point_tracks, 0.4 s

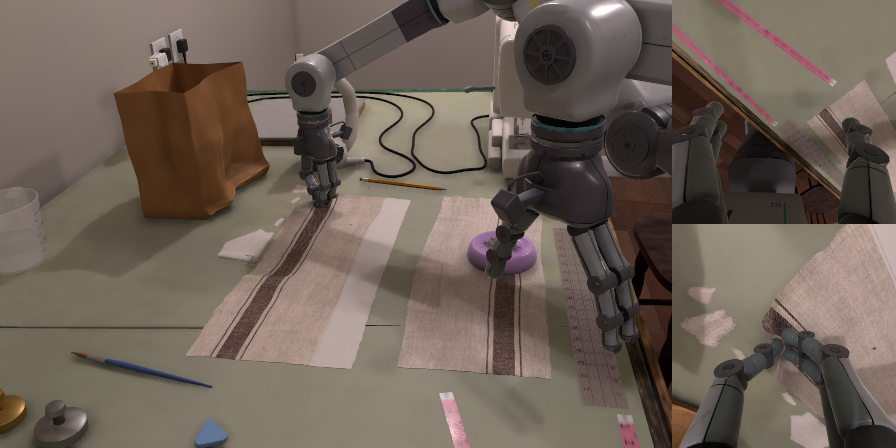R -32 -52 1344, 6 89 45, 63 31 -71, 0, tips 0 -9 147, 12 6 148, -12 6 147. L 206 68 654, 7 90 44, -55 -34 77, 126, tips 0 75 145, 12 -74 147, -12 -74 147. Camera 564, -6 -89 -44
0: (314.0, 138.1, 1.291)
1: (315.5, 194.7, 1.352)
2: (321.8, 197.7, 1.337)
3: (0.000, -0.009, 0.147)
4: (0.012, 0.006, 0.148)
5: (-0.012, 0.006, 0.147)
10: (561.9, 177.6, 0.601)
11: (495.9, 264.9, 0.710)
12: (618.2, 329.2, 0.598)
13: (0.000, 0.075, 0.145)
14: (0.012, -0.074, 0.147)
15: (-0.012, -0.074, 0.147)

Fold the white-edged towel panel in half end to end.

0: (317.5, 139.0, 1.266)
1: (320.3, 196.7, 1.327)
2: (325.2, 200.1, 1.311)
3: (0.000, 0.008, 0.139)
4: (0.012, -0.007, 0.142)
5: (-0.012, -0.005, 0.142)
10: (561.0, 177.8, 0.601)
11: (495.2, 265.0, 0.710)
12: (617.4, 329.3, 0.598)
